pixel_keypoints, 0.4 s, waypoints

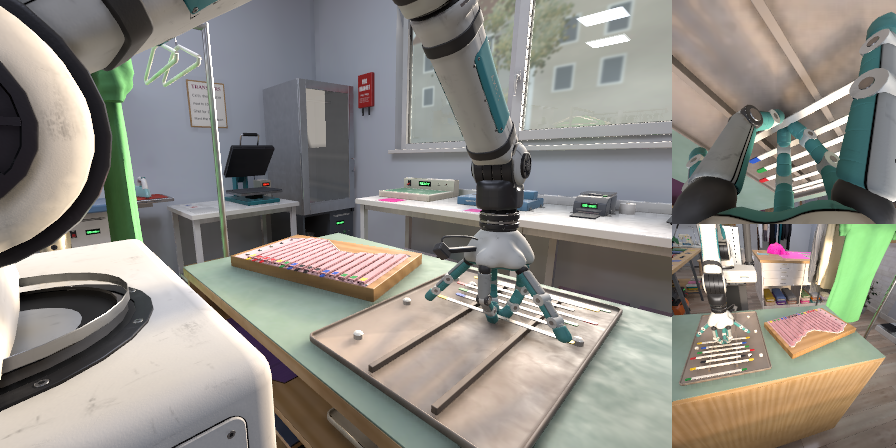R 280 154 578, 6 98 17, 76 -15 63, 10, tips 0 -13 147, 110 -36 132, 8 10 146, -7 10 146, -110 -36 132. Base. Camera 299, -2 -98 -21

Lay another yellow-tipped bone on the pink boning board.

R660520496656623501661618491t500504499i499500501m499498500r501498500l503500502 B500500500
